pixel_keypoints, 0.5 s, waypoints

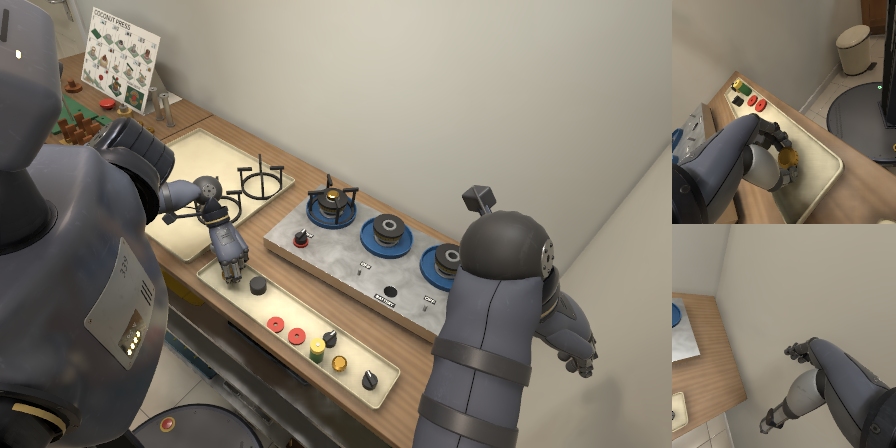R 230 153 499, -9 70 71, 99 2 11, 96, tips 15 -12 123, 21 106 124, 4 106 125, -13 107 122, -28 104 102. L -281 126 1029, -9 70 71, -57 -62 54, 29, tips 15 -24 125, 24 -68 126, 6 -69 125, -10 -40 66, -21 -39 59. Base. Camera 871, 9 -70 -71

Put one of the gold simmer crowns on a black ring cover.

R728597500 L386525500389564496395578505t502485496i499506498m500507498r500500495l501499496 B500500500
